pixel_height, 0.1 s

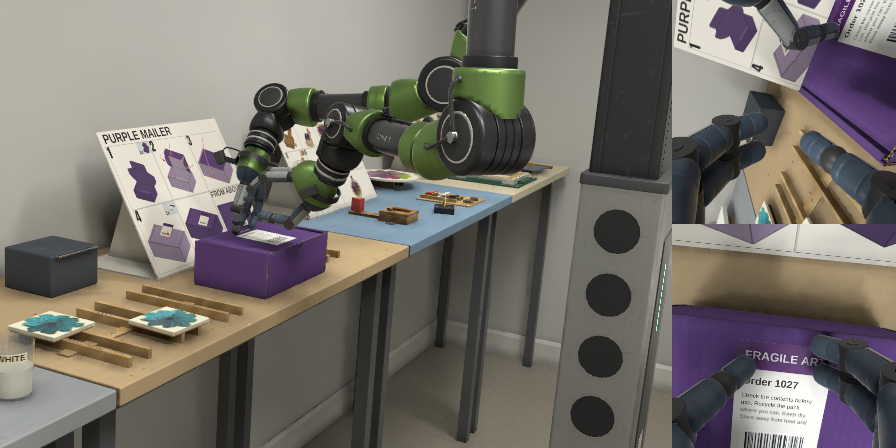R -158 388 1734, -15 99 7, 24 -3 97, 40, tips 0 -29 146, 12 28 147, -12 28 147. L -115 320 1583, -83 43 36, 47 88 4, 23, tips 0 21 145, 12 -20 146, -12 -20 147. Base. Camera 491, 1 21 98, 100 -6 0

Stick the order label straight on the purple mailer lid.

R244220108502500504500t500500500i500500500m500500500 L235200186512490491501t500500500i500500500m500500500 B500500500
